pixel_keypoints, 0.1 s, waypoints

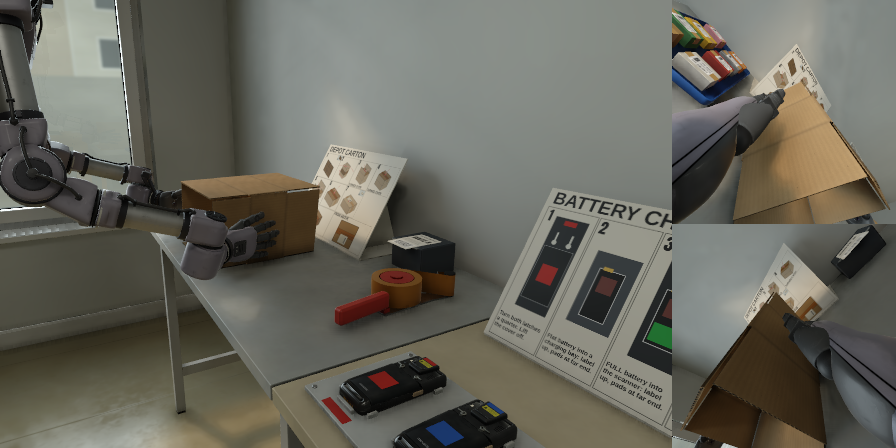R -252 9 1175, -41 -23 88, 91 -1 42, 28, tips 55 104 74, 30 141 100, 5 153 102, -20 145 98, -44 122 85. L -418 -63 1432, 64 22 -73, -76 8 -64, 29, tips 55 -104 74, 30 -143 97, 5 -153 102, -20 -144 97, -44 -123 85. Base. Camera 434, 1 -96 -26

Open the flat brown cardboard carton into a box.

R400514533378496529401497531t500500500i500502497m500501500r500499500l500499501 L345459485355469486368469482i500500500m500501500r500500500 B499501500
